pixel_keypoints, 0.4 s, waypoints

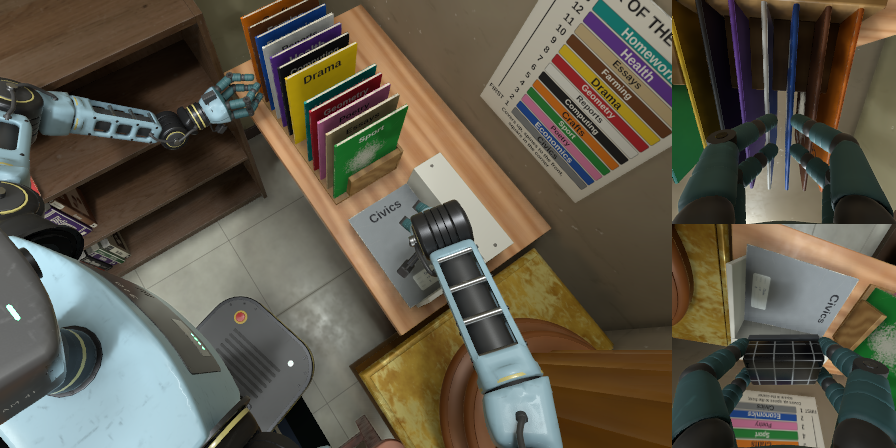R 186 18 752, 20 5 98, -75 -64 18, 68, tips 19 -42 131, 19 42 132, -19 42 132, -19 -42 132. L -201 -331 970, 84 -51 19, -55 -79 29, 13, tips 19 14 131, 19 -14 131, -19 -14 131, -19 14 131. Base. Camera 1724, 3 -31 -95

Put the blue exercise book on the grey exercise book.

R600511500612531501581495498t500519498i500468494m500468494r500532494 L385322505424280506429290509t500500499i500500499m500500500r500500500
